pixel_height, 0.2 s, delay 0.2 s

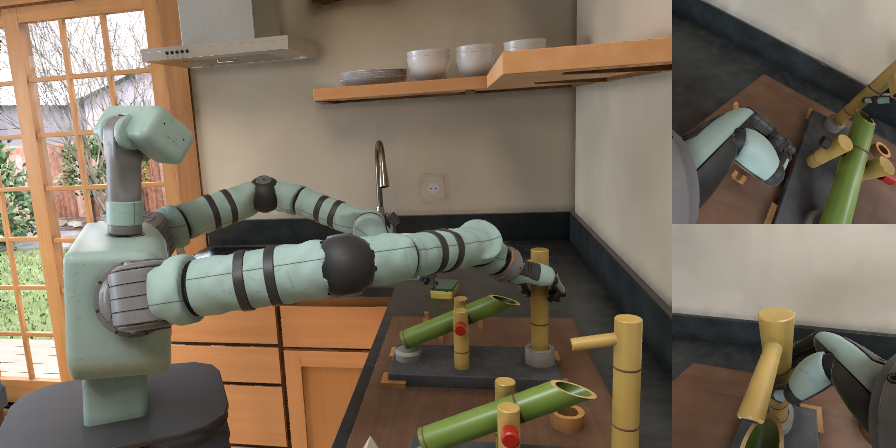R 366 360 1079, 26 73 64, 92 1 -38, 27, tips 12 19 104, 17 58 105, 3 58 105. L 183 383 1242, 20 53 -83, -83 -36 -43, 0, tips 18 -37 67, 15 -40 104, 5 -37 63. Base. Camera 538, -1 18 98, 100 6 0

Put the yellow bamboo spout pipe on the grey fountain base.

R539292177500500500509t500495500i500506500m500506500 L430285154t500500500i500501501m500500500 B500500500
